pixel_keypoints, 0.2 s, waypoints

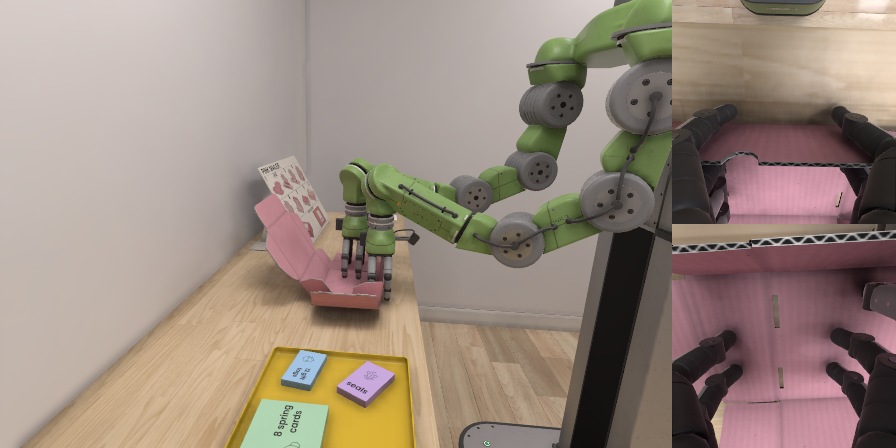R 49 118 1095, -3 97 26, -14 25 -96, 84, tips 19 -50 146, 18 50 147, -18 50 146, -18 -50 147. L 107 151 968, 0 97 26, -12 26 -96, 84, tips 19 50 147, 18 -50 147, -18 -50 146, -18 50 147. Base. Camera 418, 1 -96 -26

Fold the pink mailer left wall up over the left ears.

R518509504519560507515582501i500505501m500501500r500506502 L541532506540613509541588502t500499500i500501500m500500500r500500500
